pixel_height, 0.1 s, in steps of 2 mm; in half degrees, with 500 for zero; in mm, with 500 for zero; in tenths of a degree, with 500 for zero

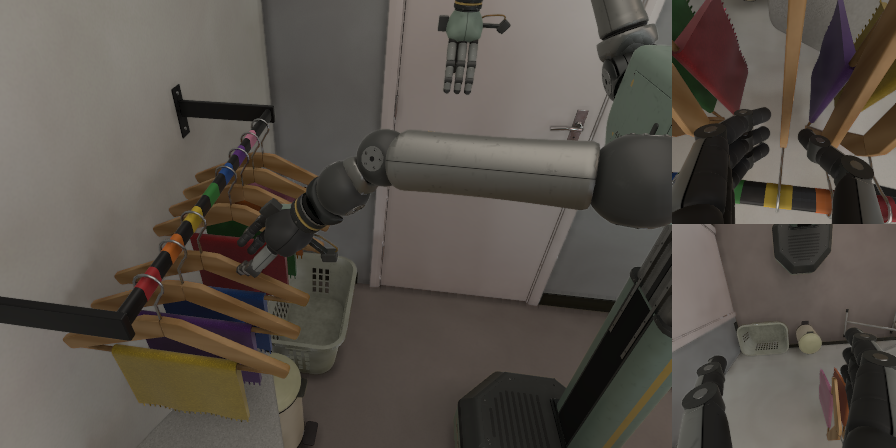R 289 338 1036, 0 100 0, -16 0 -99, 126, tips 0 -75 145, 23 74 147, 0 74 147, -23 74 147. L -148 493 555, -68 71 17, -19 4 -98, 31, tips 0 25 145, 23 -23 147, 0 -23 147, -23 -24 147. Base. Camera 1729, 0 60 80, 100 0 0

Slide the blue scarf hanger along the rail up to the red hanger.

R454075695500500500500 L243264608500500500490t500495500i500505500m500505500r500505500 B500500500
